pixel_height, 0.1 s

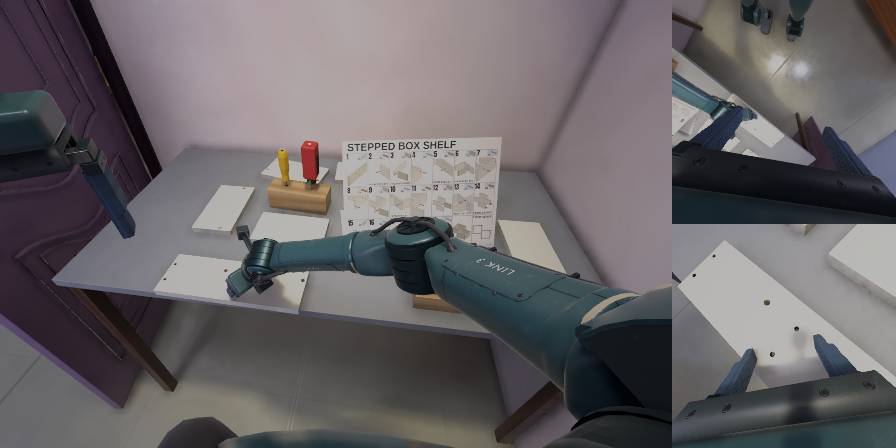R -215 612 473, -40 83 39, 70 0 72, 80. L -262 203 205, 0 100 0, -93 0 -37, 110. Base. Head -22 42. Camera 646, 0 67 74, 100 0 0

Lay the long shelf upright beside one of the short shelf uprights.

R245286034495499494501 L051238442 B500500500
